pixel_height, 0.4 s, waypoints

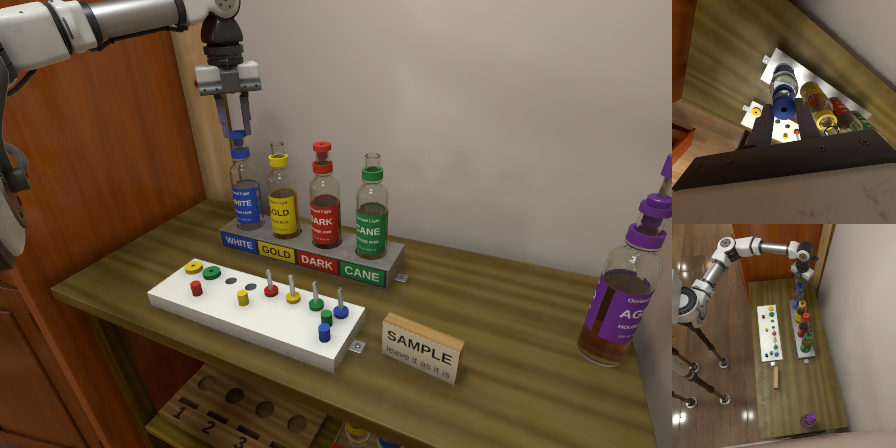R -203 198 759, 0 100 1, 95 0 33, 30. Base. Camera 457, -2 48 88, 100 4 0

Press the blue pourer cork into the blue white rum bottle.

R236131254500500500517 B500500500
